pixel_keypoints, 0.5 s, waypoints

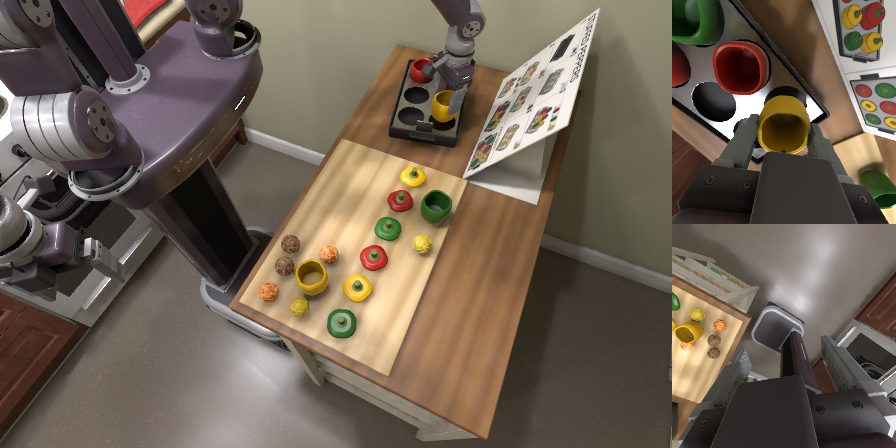R -386 88 587, 6 51 86, -96 25 -8, 94. L 294 -330 1023, 5 50 86, 36 80 -48, 64. Base. Camera 846, -6 -50 -86

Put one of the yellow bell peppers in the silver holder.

R190530500286569500210599500 L616280541613347539599320534 B500500500
